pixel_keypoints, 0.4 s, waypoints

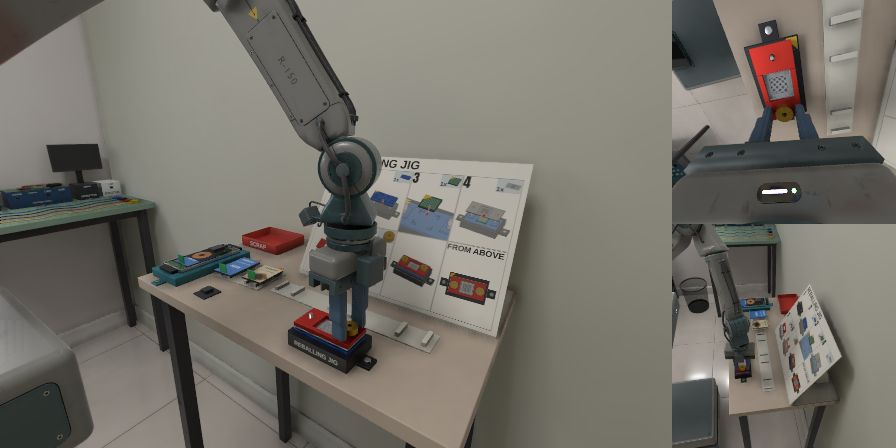R 19 143 458, 0 96 27, 67 -20 71, 32. Base. Camera 1118, 0 -96 -28

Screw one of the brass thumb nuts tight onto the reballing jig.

R514530499517664486509633513
